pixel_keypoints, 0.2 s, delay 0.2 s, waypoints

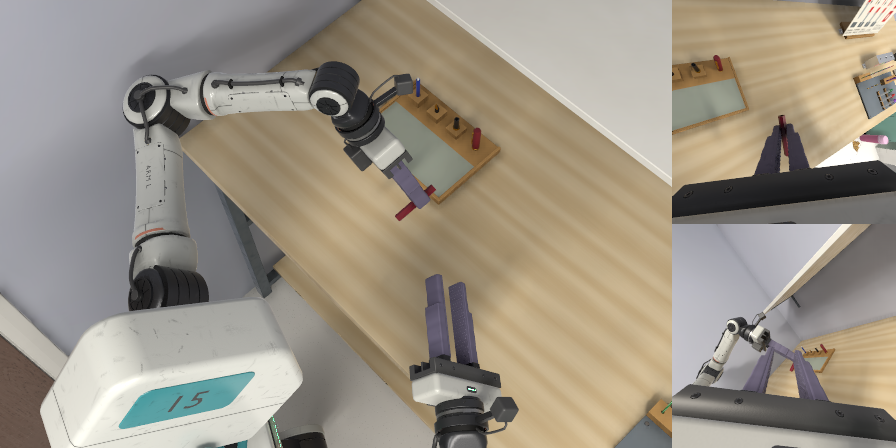R 154 91 1239, -4 -89 46, 76 27 59, 36. L 130 -45 1420, 51 56 65, 40 51 -76, 11. Camera 1404, -8 -46 -89

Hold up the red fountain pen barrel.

R617718500 L541399480586468481579461475
